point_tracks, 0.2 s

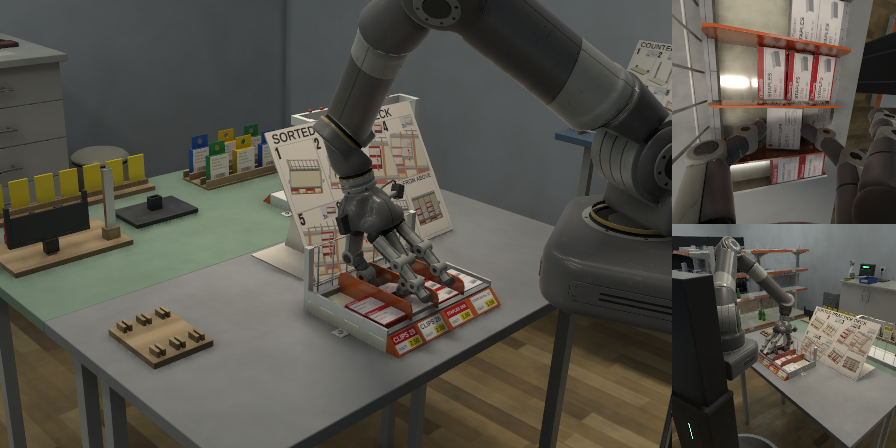R 87 103 1413, 27 92 29, 68 3 -73, 45, tips 0 -35 176, 30 113 166, 0 33 178, -30 113 166. Base. Camera 680, 3 -93 -37
0: (367.5, 218.9, 1.378)
1: (371.8, 280.9, 1.437)
2: (399.1, 284.1, 1.389)
3: (0.000, -0.035, 0.176)
4: (0.030, 0.113, 0.166)
5: (0.000, 0.033, 0.178)
6: (-0.030, 0.113, 0.166)
base: (0.000, 0.000, 0.000)

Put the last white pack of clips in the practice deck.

0: (367.6, 220.4, 1.380)
1: (372.2, 282.3, 1.437)
2: (398.3, 285.5, 1.392)
3: (0.000, -0.034, 0.176)
5: (0.000, 0.032, 0.178)
